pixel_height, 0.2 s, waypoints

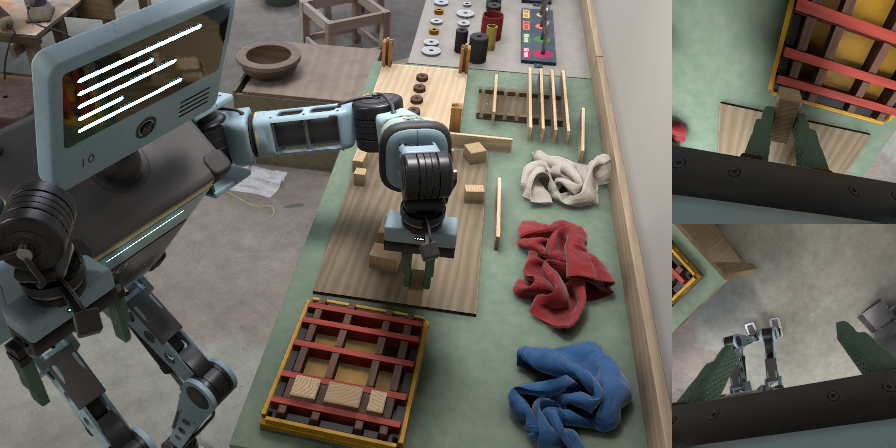R -308 658 566, 0 100 0, -60 0 -80, 110. L 130 807 868, 0 100 0, -98 0 20, 23. Base. Camera 930, 0 62 78, 100 1 0

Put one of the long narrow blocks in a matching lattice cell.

R081360272 L407299123500495500478 B500500500
